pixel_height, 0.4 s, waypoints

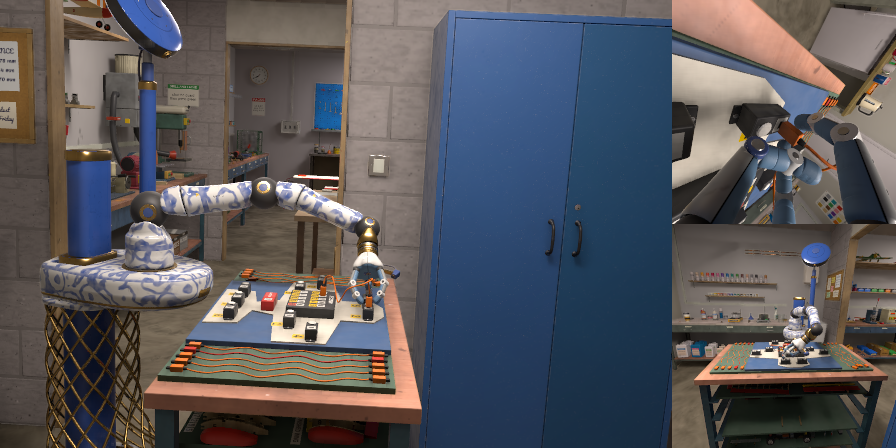R 111 476 1719, 2 68 -73, -12 -73 -68, 33, tips 0 28 102, 19 11 147, -20 11 147. Base. Camera 555, 1 15 99, 100 -4 0

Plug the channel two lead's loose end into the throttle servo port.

R369292102500500500499t500500500i500500500m500499500 B500500500
